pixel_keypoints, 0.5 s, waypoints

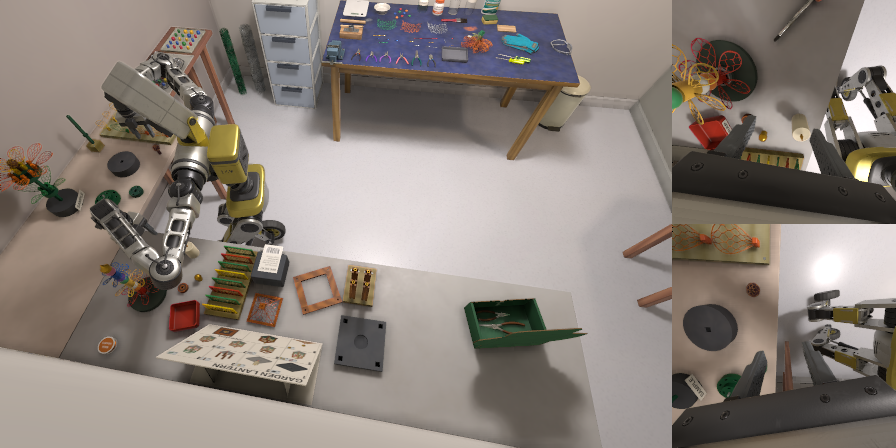R -840 -393 1424, 2 50 86, 99 -11 4, 50. L -698 68 1197, 16 53 83, 27 -84 48, 76. Base. Camera 1232, -2 -50 -86

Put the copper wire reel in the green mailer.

R294333500 L310545444337551452324587448 B500500500
